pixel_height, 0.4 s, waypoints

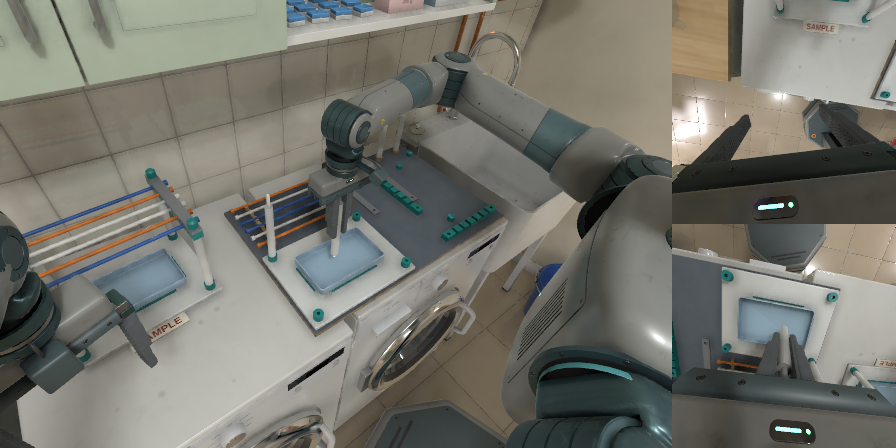R 43 576 572, 1 100 0, -78 1 -63, 17. L -253 472 162, 0 100 0, 58 0 82, 128. Base. Camera 736, 5 70 71, 100 -7 0

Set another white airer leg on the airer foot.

R326270150499412499495 L094399265500500500500 B500500500
